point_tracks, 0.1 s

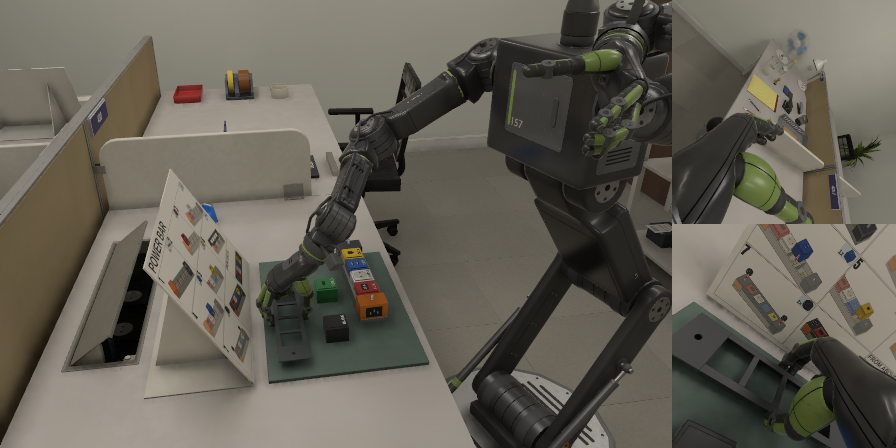R -97 187 1182, 2 89 46, -99 9 -13, 53, tips 15 13 125, 24 81 125, 6 81 125, -10 40 59, -21 40 53. L 257 -142 657, -92 30 -26, -40 -69 61, 96, tips 15 12 123, 21 -106 124, 4 -106 125, -13 -107 122, -28 -104 102. Base. Camera 734, -1 -89 -46
0: (283.6, 264.5, 1.127)
1: (305.3, 312.8, 1.187)
2: (269.5, 316.8, 1.178)
3: (0.015, 0.013, 0.125)
4: (0.024, 0.081, 0.125)
5: (0.006, 0.081, 0.125)
6: (-0.010, 0.040, 0.059)
7: (-0.021, 0.040, 0.053)
10: (645.4, 72.5, 0.688)
11: (531.6, 70.3, 0.692)
12: (596.9, 127.3, 0.621)
13: (0.015, 0.012, 0.123)
14: (0.021, -0.106, 0.124)
15: (0.004, -0.106, 0.125)
16: (-0.013, -0.107, 0.122)
17: (-0.028, -0.104, 0.102)
base: (0.000, 0.000, 0.000)

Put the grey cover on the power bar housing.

0: (282.7, 253.7, 1.115)
1: (301.1, 303.5, 1.173)
2: (271.9, 306.7, 1.166)
3: (0.015, 0.020, 0.124)
4: (0.024, 0.078, 0.125)
5: (0.006, 0.075, 0.124)
6: (-0.010, 0.041, 0.056)
7: (-0.021, 0.041, 0.053)
10: (645.3, 72.4, 0.688)
11: (531.7, 70.1, 0.692)
12: (596.9, 127.0, 0.622)
